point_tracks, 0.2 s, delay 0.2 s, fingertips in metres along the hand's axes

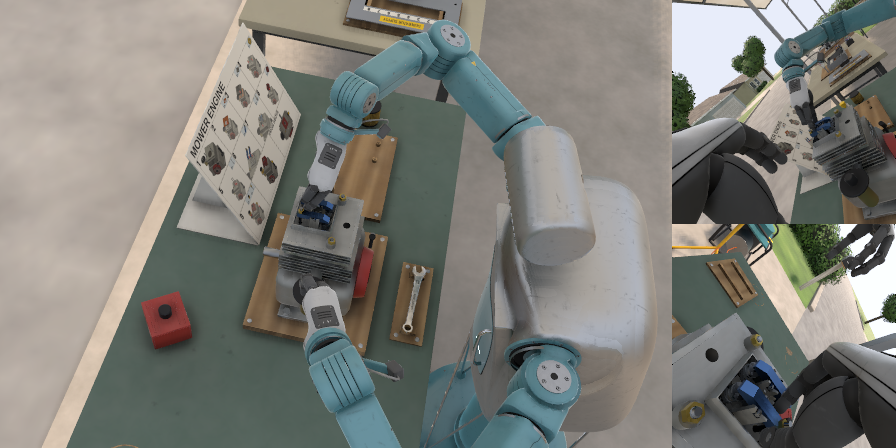R -50 -49 1439, -38 51 78, -23 76 -61, 9, tips 15 30 124, 15 64 125, 7 44 68. L -29 151 1176, -16 27 95, 19 95 -24, 82, tips 15 2 125, 21 -96 126, 4 -96 125. Base. Camera 2169, 9 -58 -81
0: (332.1, 162.1, 1.345)
1: (310.8, 192.0, 1.447)
2: (307.0, 203.2, 1.430)
3 thumb: (0.015, 0.030, 0.124)
4 index: (0.015, 0.064, 0.125)
5 middle: (0.007, 0.044, 0.068)
10: (328.3, 306.3, 1.063)
11: (322.5, 351.4, 1.164)
12: (310.6, 287.4, 1.189)
13 thumb: (0.015, 0.002, 0.125)
14 index: (0.021, -0.096, 0.126)
15 middle: (0.004, -0.096, 0.125)
base: (0.000, 0.000, 0.000)

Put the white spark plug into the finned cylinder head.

0: (333.3, 152.9, 1.326)
1: (311.5, 184.0, 1.427)
2: (307.8, 195.2, 1.410)
5 middle: (0.007, 0.043, 0.072)
